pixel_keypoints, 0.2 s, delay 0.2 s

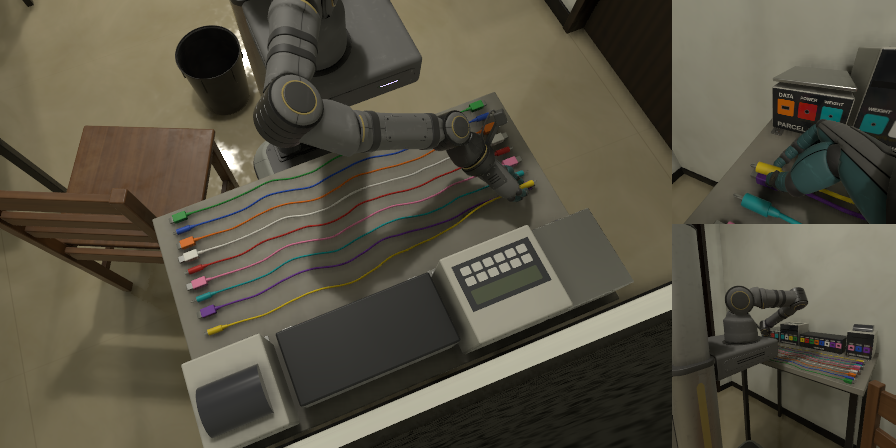R 371 -75 1022, 66 3 75, 34 88 -34, 1, tips 13 29 105, 13 49 106, 5 37 56. Base. Camera 974, -5 -35 -94

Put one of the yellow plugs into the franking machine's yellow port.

R657436508680440506684449508t502505498i501495499m500500501 B500500500
